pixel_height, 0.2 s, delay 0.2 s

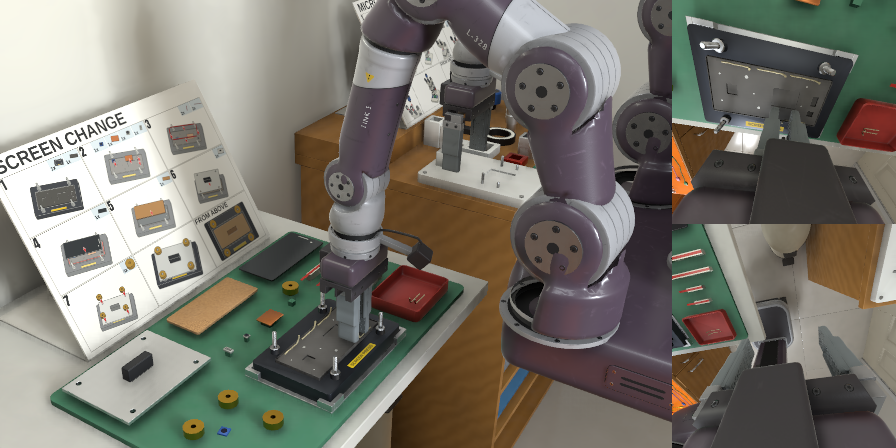R 216 506 1210, 0 100 0, 54 0 84, 94. L 28 631 895, 0 100 0, 53 0 85, 16. Base. Camera 682, 0 47 88, 100 -1 0

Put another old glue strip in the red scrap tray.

R464152177 L353325052500500500494 B500500500
